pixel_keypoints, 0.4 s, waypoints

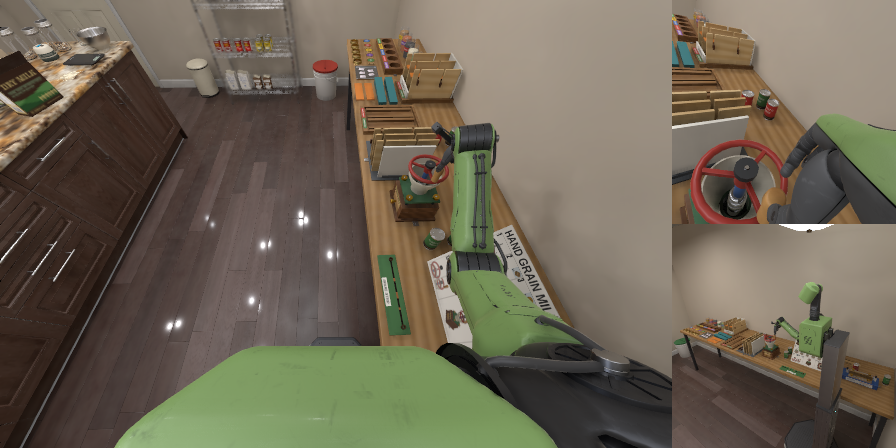R 337 -186 706, -15 34 93, 75 -58 33, 18, tips 14 26 123, 15 73 125, 7 44 65, -10 43 57. Base. Head 0 58. Camera 803, 0 -53 -85

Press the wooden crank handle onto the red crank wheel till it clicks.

R632371499601416497610406502t501497500i500498501m499500509r500498508 B500500500
